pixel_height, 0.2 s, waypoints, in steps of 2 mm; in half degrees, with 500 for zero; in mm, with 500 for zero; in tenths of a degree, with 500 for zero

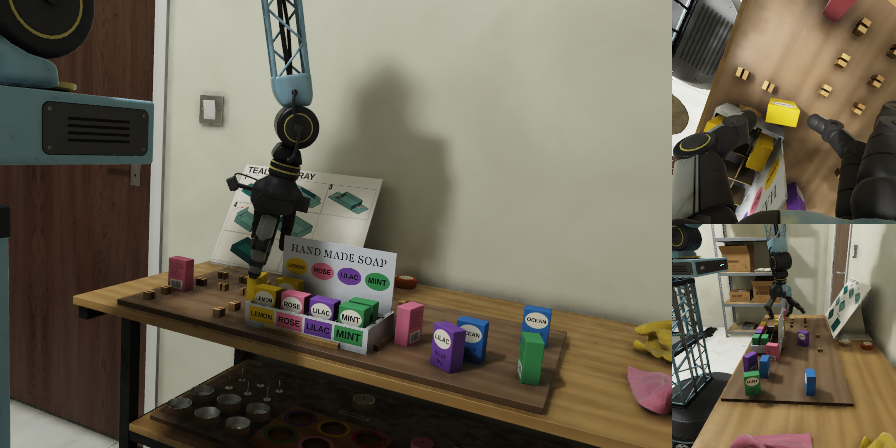R -133 265 1150, -20 98 4, 3 -4 100, 65, tips 0 -47 176, 30 120 161, 0 41 178, -30 124 157. Base. Camera 1155, 1 15 99, 100 -8 0

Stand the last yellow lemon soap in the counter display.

R259260445500500500499t500503500i500504497m500502500r500500500 B500500500
